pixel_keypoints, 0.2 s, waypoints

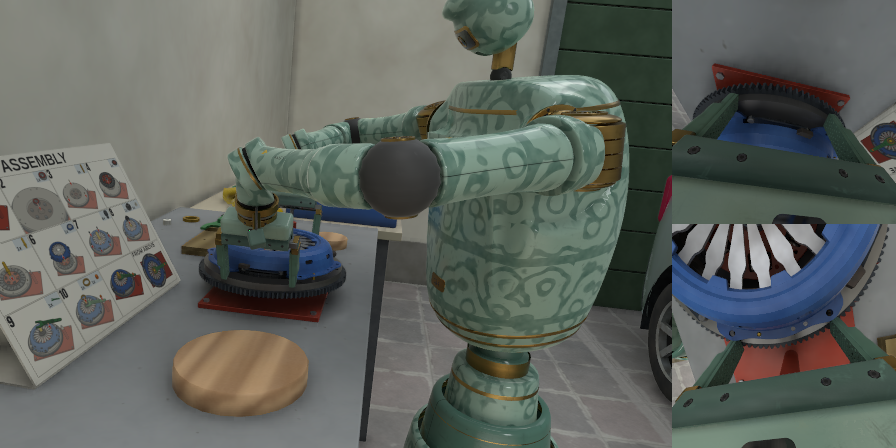R -110 34 1181, -12 98 -14, -99 -11 7, 110. L -135 89 929, -6 84 54, -99 -11 7, 109. Base. Camera 386, 9 -97 -23

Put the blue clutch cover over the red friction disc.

R458441495478524491423515489 L424481509388558514463572514 B500500500
